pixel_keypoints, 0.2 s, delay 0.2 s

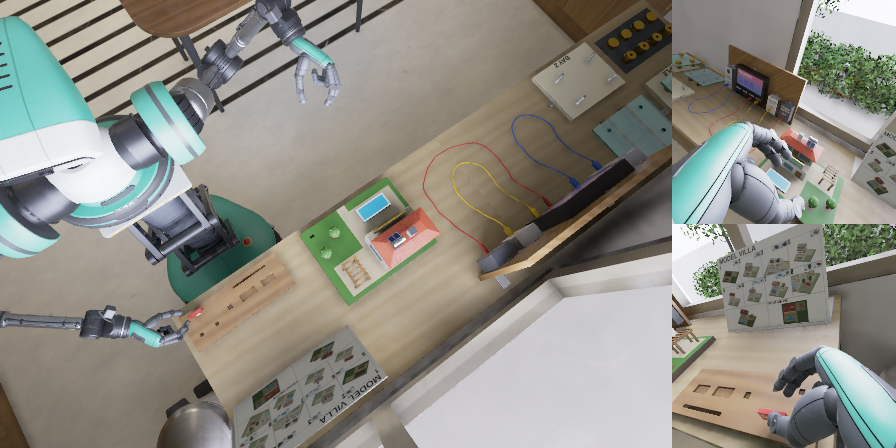R -455 281 1136, 65 -32 69, 59 78 -20, 24, tips 15 27 124, 23 66 125, 6 66 125, -10 40 66, -21 39 59. L -50 -300 926, -7 90 43, -100 -8 1, 44, tips 15 -17 125, 24 -77 126, 6 -76 125, -10 -40 66, -21 -39 59. Base. Camera 1261, 1 -26 -97

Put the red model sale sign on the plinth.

R306670503342628503352650502t500500500i500500500m500500500r499500500l500500500 L481228498463308498493312498t500500500i500500500m500501500r500500500l500500499 B500500500
